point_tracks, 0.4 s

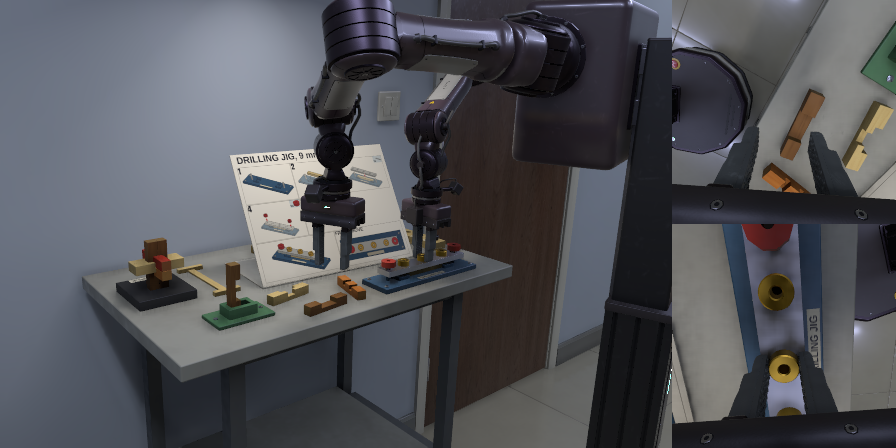R 197 68 1384, -2 97 26, 62 22 -76, 25. L -7 67 1141, -1 97 26, -89 -13 44, 42. Base. Camera 1322, 2 -97 -26
0: (425.3, 201.3, 1.353)
1: (415.0, 250.6, 1.401)
2: (429.4, 255.6, 1.367)
10: (331.8, 196.2, 1.110)
11: (316.4, 256.6, 1.155)
12: (345.9, 261.8, 1.127)
base: (0.000, 0.000, 0.000)

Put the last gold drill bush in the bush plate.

0: (425.1, 201.5, 1.354)
1: (412.9, 250.1, 1.406)
2: (431.3, 256.4, 1.363)
10: (331.8, 196.3, 1.110)
11: (316.4, 256.6, 1.155)
12: (345.9, 261.9, 1.127)
